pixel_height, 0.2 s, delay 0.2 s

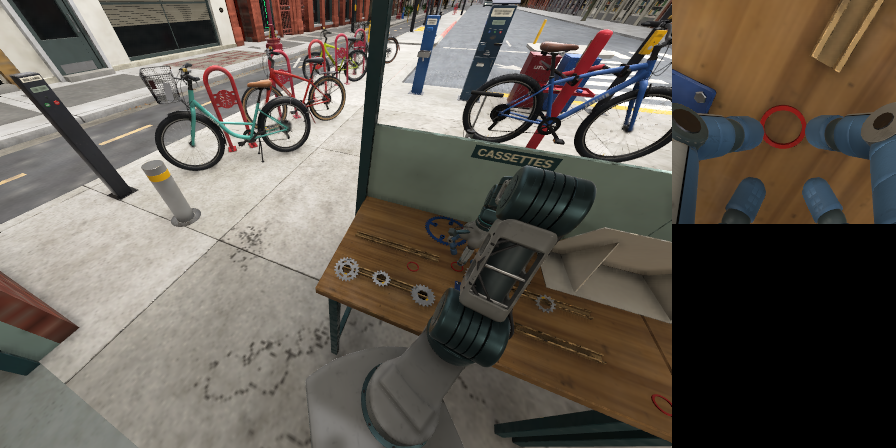R 462 653 488, 0 100 0, 65 0 76, 46, tips 0 -32 157, 33 0 157, 0 33 158, -33 0 158. Base. Head -12 45. Camera 719, 0 71 71, 100 0 0

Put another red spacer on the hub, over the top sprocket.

R461258051500500500499t500499501i500500500m500500500r500500500 B500500500
